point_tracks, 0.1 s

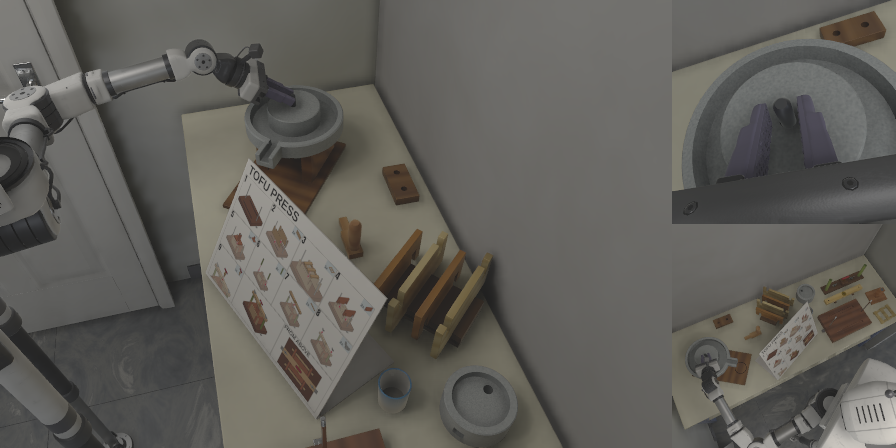R -115 -307 1345, 82 27 51, 16 75 -65, 22. Base. Camera 1020, 0 -66 -75
0: (242.4, 75.3, 1.284)
1: (286.4, 90.2, 1.359)
2: (288.2, 100.7, 1.331)
base: (0.000, 0.000, 0.000)

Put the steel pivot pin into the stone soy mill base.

0: (241.6, 69.6, 1.272)
1: (286.0, 85.0, 1.347)
2: (287.8, 95.5, 1.320)
